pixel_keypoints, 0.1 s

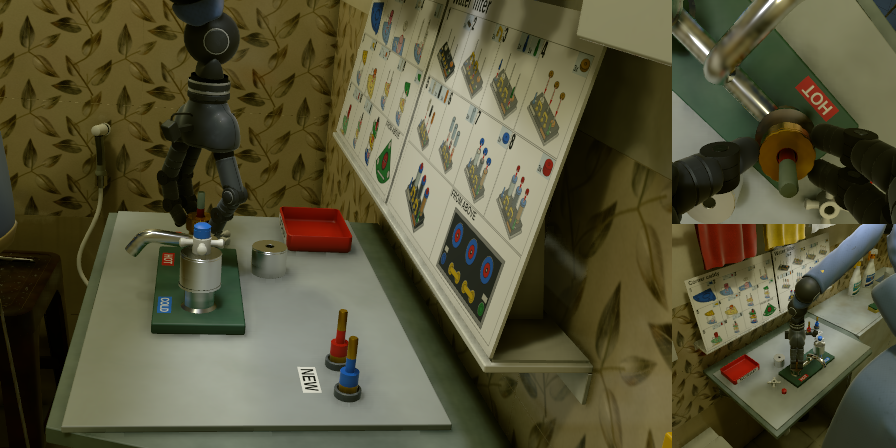R -200 -11 1235, -11 94 33, -79 -28 54, 37, tips 0 -30 175, 15 29 177, -15 30 178. Camera 510, 10 -94 -33

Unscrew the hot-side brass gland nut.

R369371500371496494360478504t500500501i500500500m500500500
